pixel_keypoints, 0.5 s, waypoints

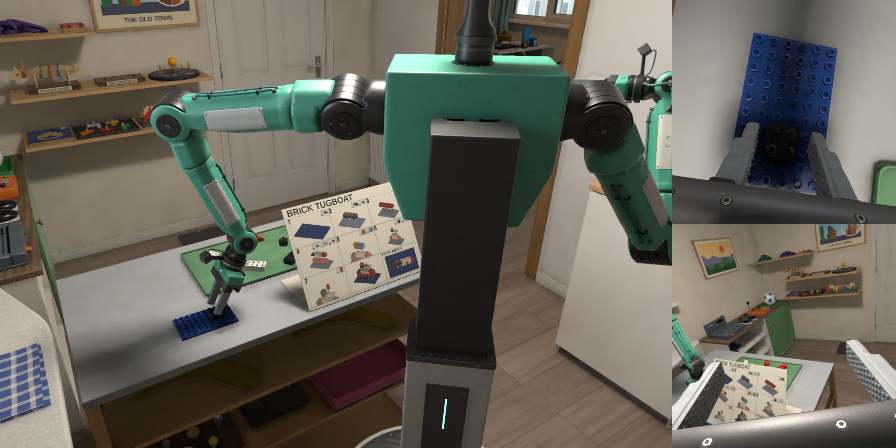R 619 -355 1336, -86 -16 48, 50 -38 77, 110. L -336 226 1439, -39 90 19, -51 -39 77, 45. Base. Camera 1700, -1 -89 -46

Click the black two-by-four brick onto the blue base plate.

R789296500733301500740288500 L395525550375572545386589543 B500500500
